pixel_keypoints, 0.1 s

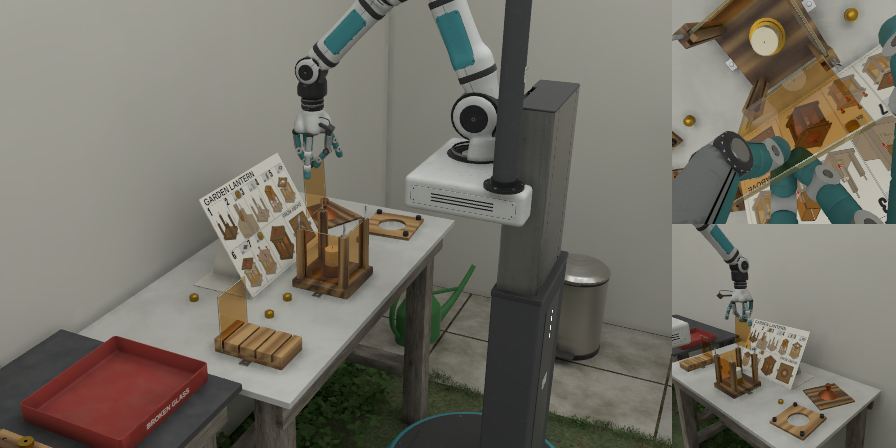R -59 -164 2174, 1 92 40, -90 -17 41, 1, tips 0 -7 146, 90 -29 145, 6 7 148, -6 8 148, -94 -30 144. Base. Camera 1073, -1 -91 -41

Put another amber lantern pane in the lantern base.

R476349502479414503475412501t500515490i500500500m489485489r512487490l500500500 B500500500
